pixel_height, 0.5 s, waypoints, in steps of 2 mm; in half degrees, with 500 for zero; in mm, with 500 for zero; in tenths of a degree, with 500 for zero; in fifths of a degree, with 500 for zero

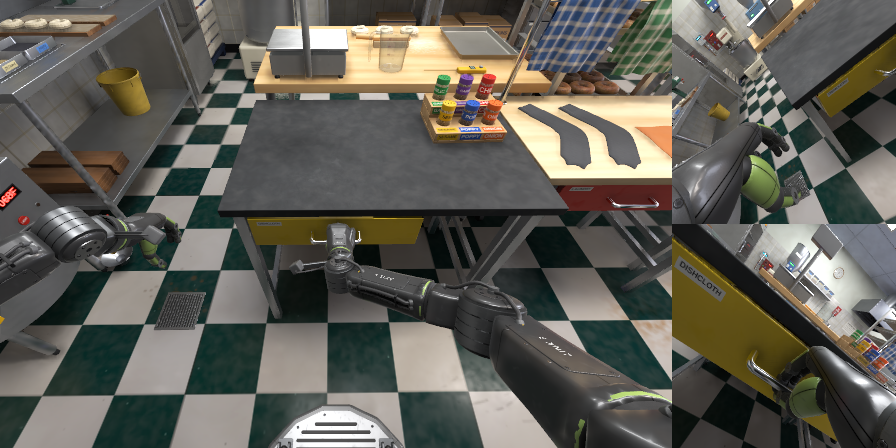R -2 676 496, 1 89 45, 0 -45 89, 0, tips 17 42 123, 24 49 124, 6 45 121, -10 43 56, -22 42 51. L -374 525 362, 0 100 1, 0 1 -100, 51, tips 15 -14 124, 23 -80 125, 6 -80 125, -10 -40 66, -22 -39 60. Base. Head 0 50. Camera 1410, 0 77 64, 100 0 0

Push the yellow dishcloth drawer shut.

R335235370499501500500t504534481i495486493m498492494r500500500l500500500 L166250443500500500499t500500500i500501500m500501500r500501498l501499499 B500500500
